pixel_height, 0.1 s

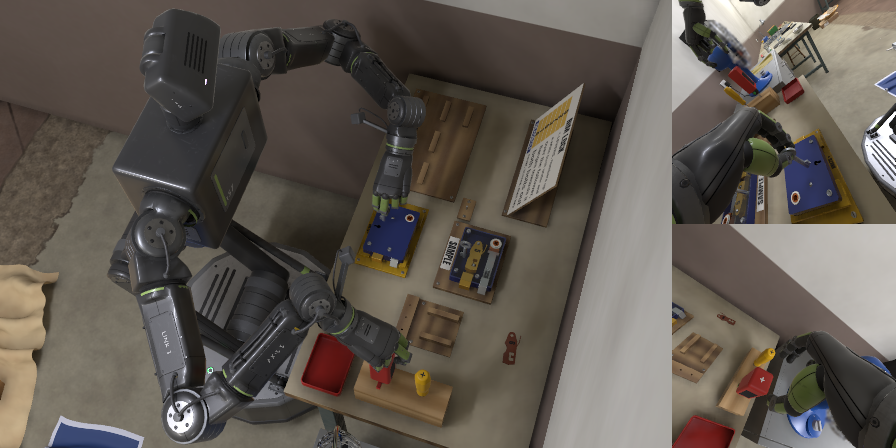R -28 1472 521, 1 100 2, 93 0 -38, 59, tips 15 10 124, 23 84 125, 7 84 125, -10 40 66, -21 39 60. L -15 1635 906, -7 98 -20, 27 21 94, 0, tips 15 -40 123, 23 -51 124, 6 -50 125, -10 -42 56, -22 -42 51. Base. Camera 1755, -6 88 47, 100 7 0

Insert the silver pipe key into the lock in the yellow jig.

R379347283500500500499i500500500m500500500r500500500l500500500 L377210110498509501500t500492497i500503499m499505497r500500500l501500500 B500500500
